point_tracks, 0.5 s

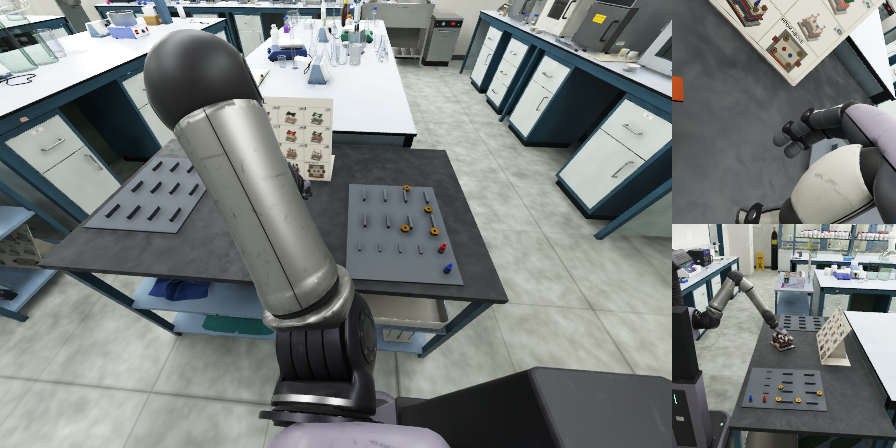R -108 -61 698, 0 66 75, 28 -72 63, 51, tips 13 9 104, 20 72 105, 5 73 105, -8 34 55. Base. Head -86 49. Camera 604, 0 -66 -75
0: (293.6, 169.4, 0.608)
1: (294.6, 210.8, 0.675)
2: (303.4, 195.0, 0.720)
3: (0.013, 0.009, 0.104)
4: (0.020, 0.072, 0.105)
5: (0.005, 0.073, 0.105)
6: (-0.008, 0.034, 0.055)
base: (0.000, 0.000, 0.000)
head: (-1.499, 0.852)

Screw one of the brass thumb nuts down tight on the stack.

0: (345.6, 175.1, 0.610)
1: (340.2, 213.3, 0.684)
2: (348.5, 201.7, 0.717)
3: (0.013, 0.017, 0.104)
4: (0.020, 0.063, 0.105)
5: (0.005, 0.064, 0.105)
6: (-0.008, 0.034, 0.054)
head: (-1.498, 0.851)
